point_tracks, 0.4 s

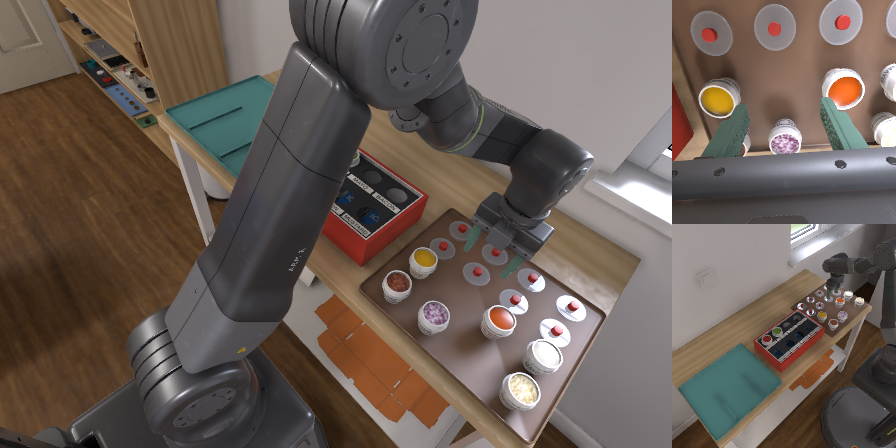R 279 62 681, -8 63 77, 70 59 -41, 68. Base. Camera 689, 7 -64 -77
0: (516.8, 214.5, 0.589)
1: (466.7, 242.2, 0.699)
2: (508.2, 272.3, 0.663)
base: (0.000, 0.000, 0.000)

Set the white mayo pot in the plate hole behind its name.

0: (572.5, 261.2, 0.544)
1: (510.0, 283.2, 0.655)
2: (557.1, 317.8, 0.618)
